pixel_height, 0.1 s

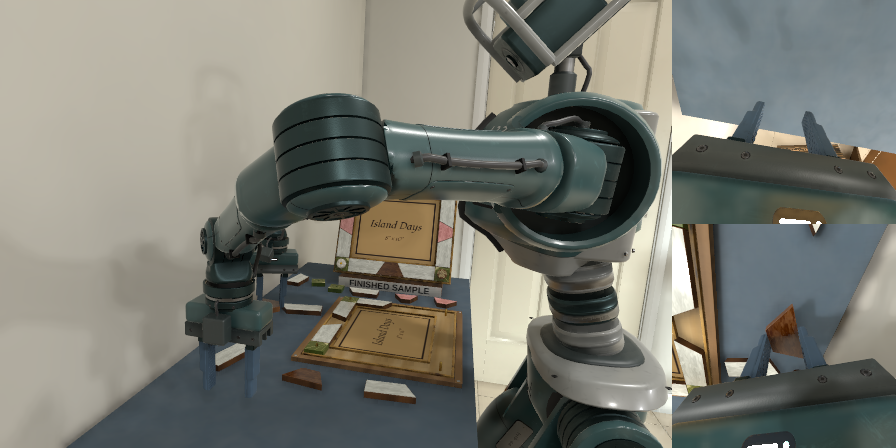R -137 373 1024, -3 100 0, -98 -3 -19, 39. L -138 346 610, 0 100 0, 97 0 -26, 54. Base. Camera 430, 1 18 98, 100 -4 0

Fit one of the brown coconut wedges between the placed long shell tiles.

R292297069499518503491 L229382085500500500500 B500500500
